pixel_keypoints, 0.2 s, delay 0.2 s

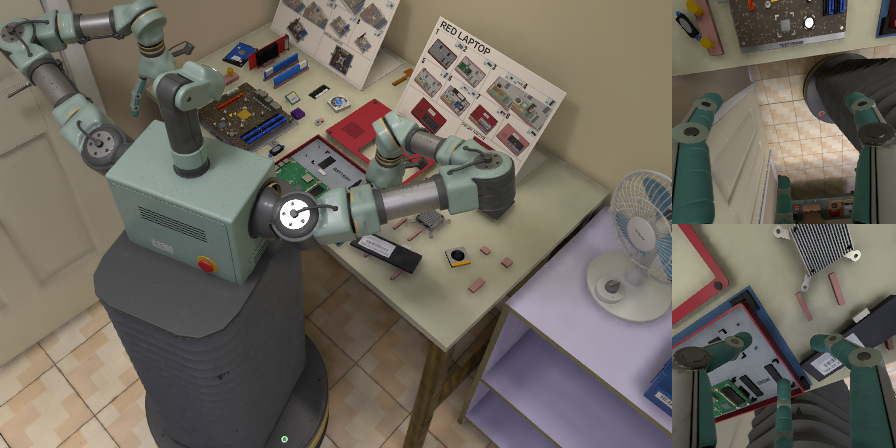R 110 -58 1644, -5 60 80, -27 76 -59, 71, tips 0 -49 147, 36 21 147, -35 20 147. L -432 -316 1690, -1 62 79, 91 33 -24, 142, tips 0 82 147, 71 -41 147, -71 -41 147. Base. Camera 2136, 1 -61 -79

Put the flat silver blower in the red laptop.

R594449479585479478588515482t500510500i497499500m502499500 L320255500 B500500500
